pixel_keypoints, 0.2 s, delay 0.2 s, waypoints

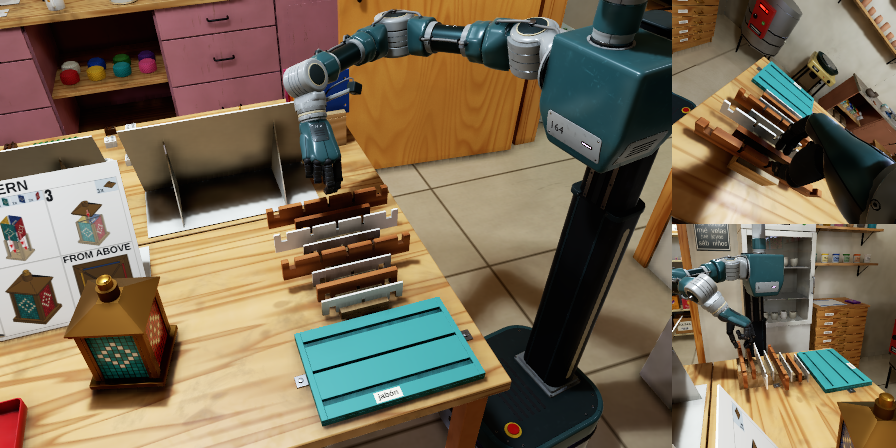R -16 -87 1185, 1 77 64, 29 61 -74, 16, tips 15 31 125, 24 62 125, 6 62 125, -10 40 66, -22 39 59. Base. Camera 849, -3 -76 -64

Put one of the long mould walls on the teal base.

R491371506490438503494449507t500499500i500500500m500500499r500499500l500500501 B500500500
